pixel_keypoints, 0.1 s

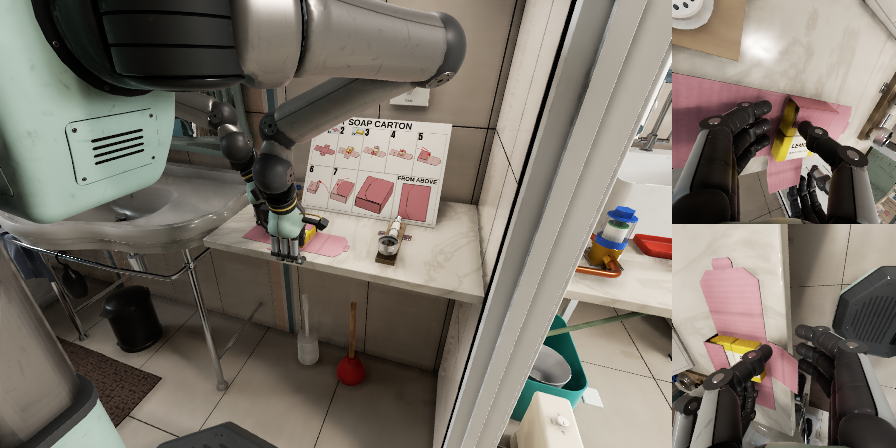R -94 58 780, 10 66 74, -29 73 -61, 26, tips 0 -23 145, 23 21 147, 0 21 146, -23 23 147. L -142 -3 898, 45 81 38, 89 -35 -31, 31, tips 0 25 145, 23 -23 147, 0 -23 147, -23 -23 147. Base. Camera 1326, 0 -87 -49

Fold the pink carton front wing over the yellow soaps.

R462464524465511514461528515t500500500i500500500m500500500r500497500 L426443502455494504443502500t500497500i500501500m500500500r500500500 B500500500
